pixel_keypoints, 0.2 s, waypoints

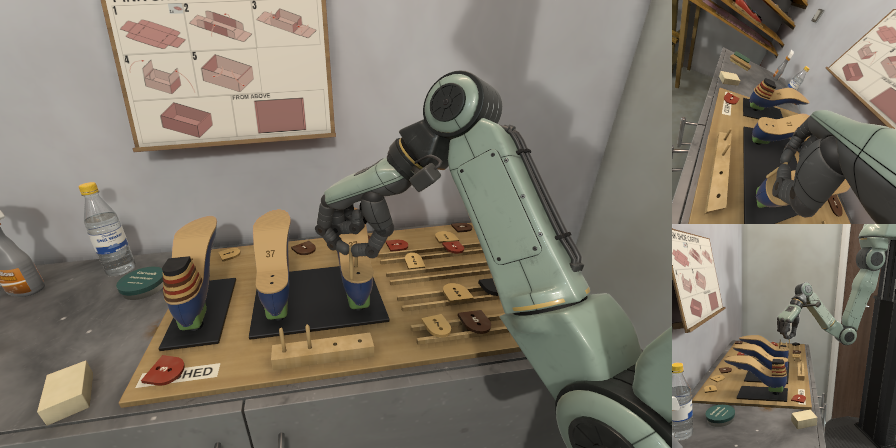R 23 48 517, -3 88 47, -89 -23 39, 0, tips 22 44 129, 25 64 130, 8 54 76, -14 51 69. Base. Camera 423, -5 -90 -43

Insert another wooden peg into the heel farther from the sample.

R523427536524532533514527533t501504498i501496498m500500500r500500500 B500500500
